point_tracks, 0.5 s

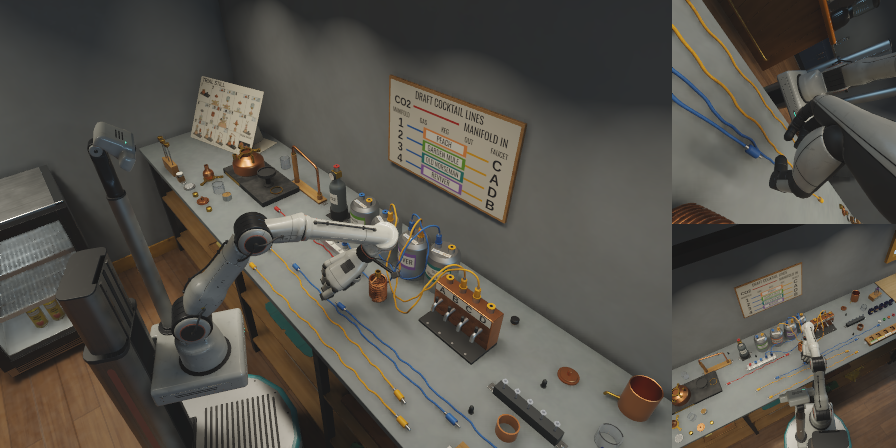R 2 236 1580, -20 49 85, -82 39 -42, 18, tips 24 39 155, 24 94 156, 9 62 105, -14 57 94, -30 55 84. Base. Camera 2029, -6 -79 -61
0: (343.0, 277.3, 1.478)
1: (340.0, 288.5, 1.588)
2: (331.1, 293.4, 1.572)
3: (0.024, 0.039, 0.155)
4: (0.024, 0.094, 0.156)
5: (0.009, 0.062, 0.105)
6: (-0.014, 0.057, 0.094)
7: (-0.030, 0.055, 0.084)
base: (0.000, 0.000, 0.000)

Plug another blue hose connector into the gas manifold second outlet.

0: (346.0, 280.4, 1.494)
1: (342.6, 291.0, 1.604)
2: (334.0, 295.9, 1.588)
4: (0.024, 0.095, 0.156)
